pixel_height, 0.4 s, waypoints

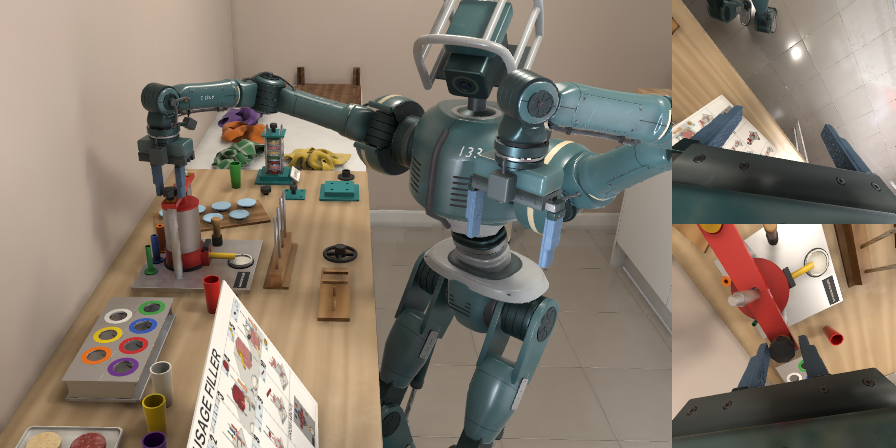R -363 591 1392, 1 100 0, 96 -1 -26, 41. L 246 437 851, 0 100 0, 68 0 -74, 110. Base. Camera 826, 0 43 90, 100 -1 0

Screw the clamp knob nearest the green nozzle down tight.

R170190234500405500500 L507241389 B500500500
